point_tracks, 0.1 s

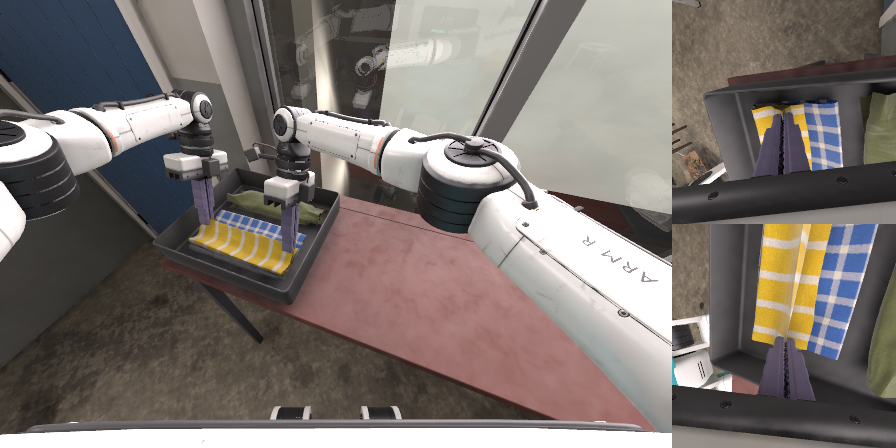R -110 50 524, -13 89 44, 32 -38 87, 2. L -334 -14 580, -13 89 45, 32 -39 87, 2. Base. Head 0 49. Camera 1281, 0 -66 -75
0: (290.3, 196.0, 0.471)
1: (285.5, 246.5, 0.515)
2: (290.3, 242.0, 0.534)
10: (199.6, 171.9, 0.527)
11: (209.3, 216.1, 0.590)
12: (202.2, 219.3, 0.570)
base: (0.000, 0.000, 0.000)
head: (-0.002, 0.851)

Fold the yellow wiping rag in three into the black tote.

0: (291.1, 196.8, 0.476)
1: (286.5, 246.5, 0.520)
2: (290.8, 242.5, 0.538)
10: (200.9, 172.7, 0.531)
11: (209.9, 216.6, 0.593)
12: (203.6, 219.5, 0.575)
